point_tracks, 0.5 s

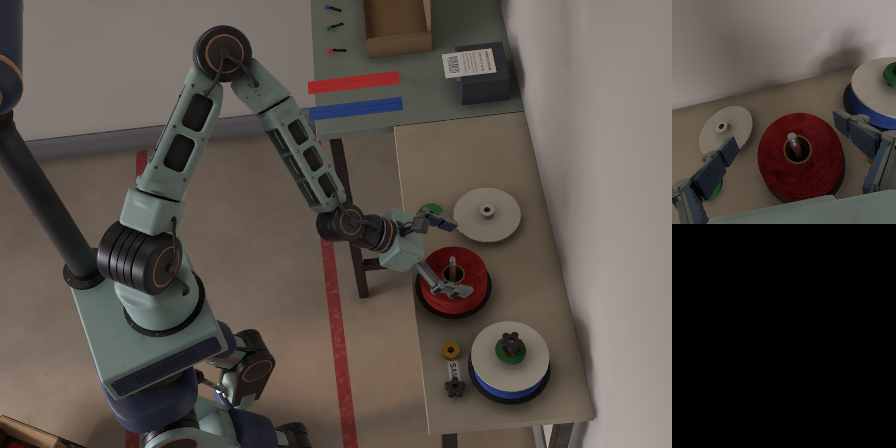R 240 67 1695, 83 24 50, 11 81 -58, 138. Camera 2346, -12 -57 -81
0: (411.2, 243.4, 1.634)
1: (452.7, 224.5, 1.740)
2: (468.7, 293.3, 1.649)

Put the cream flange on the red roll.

0: (433.8, 202.6, 1.673)
1: (466.3, 189.6, 1.779)
2: (490.2, 233.7, 1.712)
